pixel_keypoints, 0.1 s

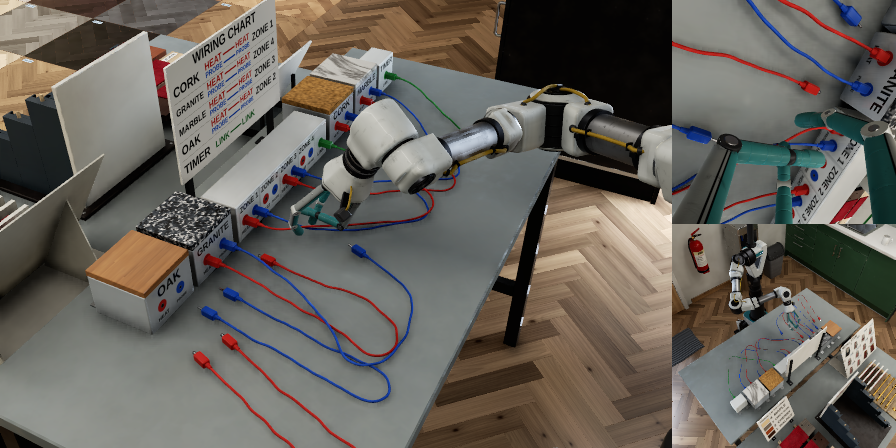R -44 9 1358, -39 51 77, -70 -70 10, 38, tips 0 37 173, 17 10 199, -17 10 199. Base. Camera 936, 0 -78 -62

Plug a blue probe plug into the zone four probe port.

R534454503519522504499490506t500500499i500500500m500500500 B500500500
